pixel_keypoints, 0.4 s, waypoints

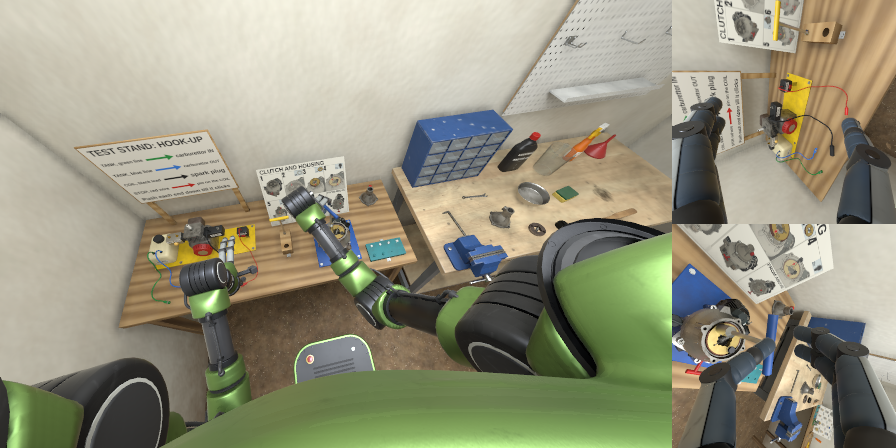R -43 -64 861, 36 -30 88, 27 -87 -40, 20, tips 0 -18 145, 12 19 147, -12 19 147. L -327 120 733, -21 -29 94, 18 93 32, 126, tips 0 75 145, 12 -74 147, -12 -74 147. Base. Head -12 58. Camera 1834, 0 -53 -85

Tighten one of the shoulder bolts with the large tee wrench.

R506489492494485494490469487t500498500i500500500m500500500 L391581500407581500392523500 B500500500
